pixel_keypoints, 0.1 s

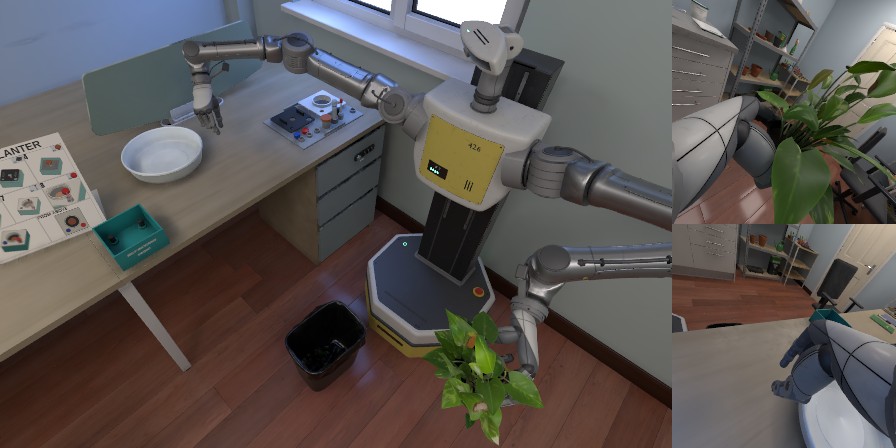R -415 -342 1348, 20 66 72, -7 75 -66, 13, tips 15 30 134, 17 72 136, 7 47 80, -11 44 71. L 255 273 694, -86 49 14, -31 -72 63, 71, tips 12 -8 134, 25 -99 137, 8 -92 135, -11 -47 60. Base. Camera 1681, 1 -66 -75

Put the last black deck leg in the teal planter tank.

R368309499384350502382360497t500500500i500499500m500500500r500500499 L699677500627692493649752507t495484499i500500500m500514497r500500500 B506538430
